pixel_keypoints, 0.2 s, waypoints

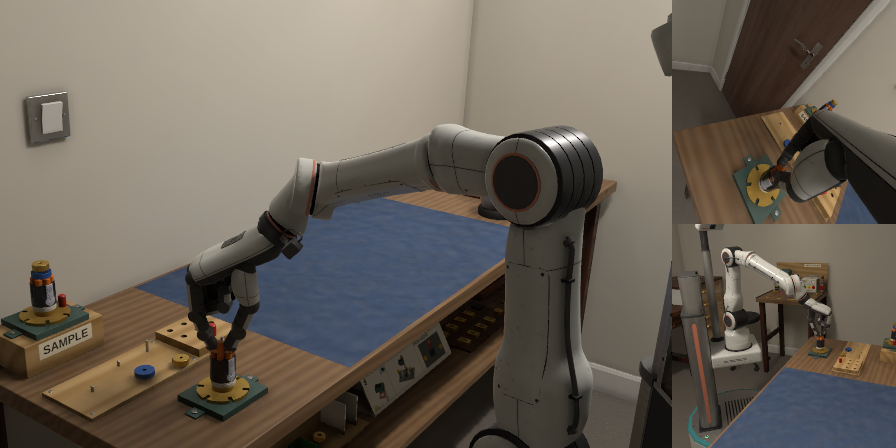R -184 184 1260, -7 94 34, -99 -9 6, 0, tips 22 51 176, 23 79 178, 9 64 89, -15 61 80, -31 60 72. Base. Camera 703, 3 -94 -33

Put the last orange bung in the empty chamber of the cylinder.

R385569500388672500379671500t501506498i500495499m500499500r500500500l501499500
